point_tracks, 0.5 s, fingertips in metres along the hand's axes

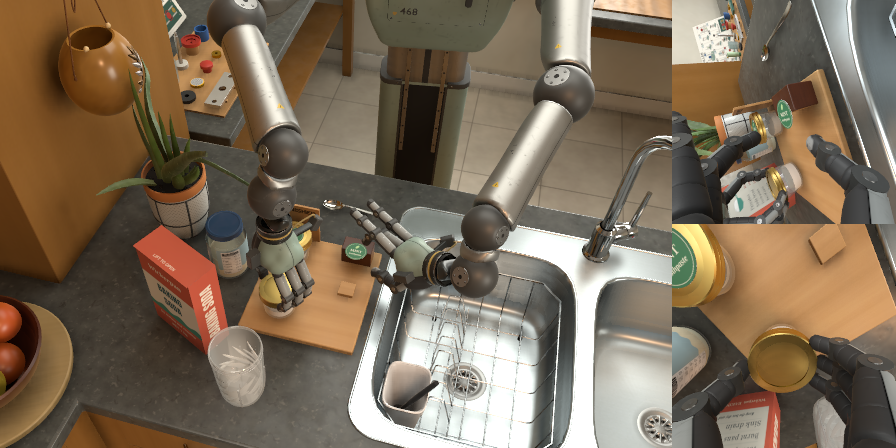R -104 114 1223, -2 68 73, 69 54 -49, 66, tips 0 -43 145, 23 34 146, 0 40 147, -23 33 146. L 70 63 1263, -65 -8 75, 27 91 33, 47, tips 0 33 145, 23 -100 132, 0 -32 146, -23 -102 129. Base. Camera 1062, 0 -67 -74
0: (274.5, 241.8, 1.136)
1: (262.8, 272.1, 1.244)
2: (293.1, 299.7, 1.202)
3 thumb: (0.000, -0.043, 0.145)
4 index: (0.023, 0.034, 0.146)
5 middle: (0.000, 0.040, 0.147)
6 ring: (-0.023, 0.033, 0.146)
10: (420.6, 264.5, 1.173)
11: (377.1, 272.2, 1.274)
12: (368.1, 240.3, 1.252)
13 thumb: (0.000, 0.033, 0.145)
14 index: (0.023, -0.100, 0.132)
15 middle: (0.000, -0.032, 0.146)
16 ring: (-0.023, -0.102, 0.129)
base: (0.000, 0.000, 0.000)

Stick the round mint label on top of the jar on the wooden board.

0: (274.9, 243.4, 1.139)
1: (265.6, 275.5, 1.244)
2: (290.7, 298.3, 1.210)
3 thumb: (0.000, -0.016, 0.139)
4 index: (0.023, 0.023, 0.144)
5 middle: (0.000, 0.020, 0.144)
6 ring: (-0.023, 0.024, 0.144)
10: (406.3, 262.4, 1.194)
11: (361.6, 269.2, 1.290)
12: (358.5, 239.9, 1.278)
13 thumb: (0.000, 0.028, 0.145)
14 index: (0.023, -0.103, 0.129)
15 middle: (0.000, -0.028, 0.146)
